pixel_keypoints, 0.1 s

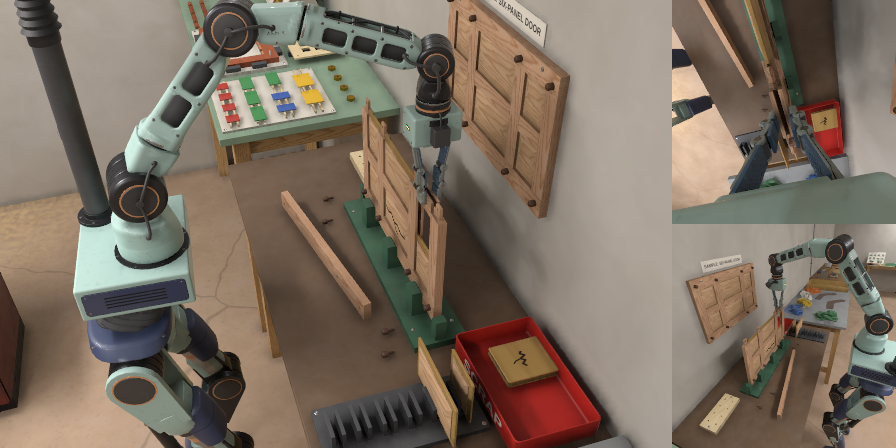R 184 -64 1416, 4 80 59, 96 -19 19, 18. Base. Camera 1953, -5 -79 -62

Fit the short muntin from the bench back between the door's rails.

R594378505587459506596456504 B500500500
